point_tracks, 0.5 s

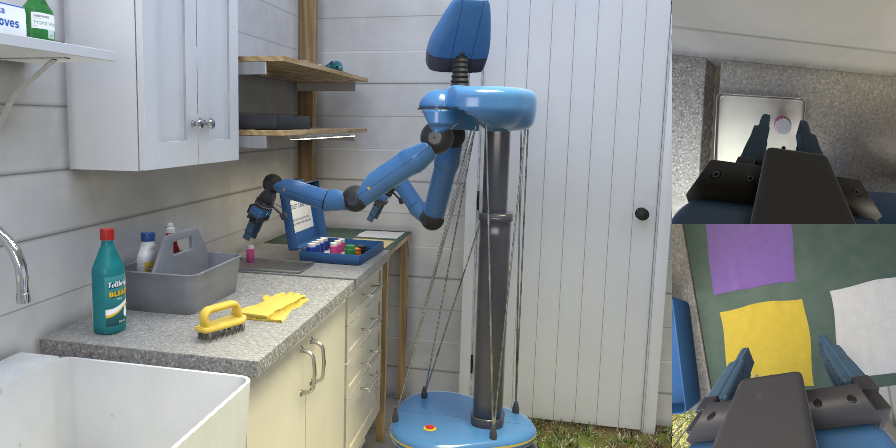R 169 -31 3328, -43 87 23, 26 -13 96, 94. L -326 44 2778, -41 87 28, 36 -13 92, 40. Base. Camera 538, 1 -99 -14
0: (383.8, 193.0, 3.300)
1: (369.3, 217.7, 3.274)
2: (374.7, 214.7, 3.383)
10: (261.2, 207.0, 2.744)
11: (252.8, 233.4, 2.805)
12: (245.4, 235.7, 2.750)
base: (0.000, 0.000, 0.000)

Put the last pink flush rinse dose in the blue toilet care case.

0: (383.9, 192.9, 3.300)
1: (369.4, 217.6, 3.274)
2: (374.8, 214.7, 3.383)
10: (260.1, 216.9, 2.752)
11: (251.6, 243.0, 2.813)
12: (244.2, 245.4, 2.758)
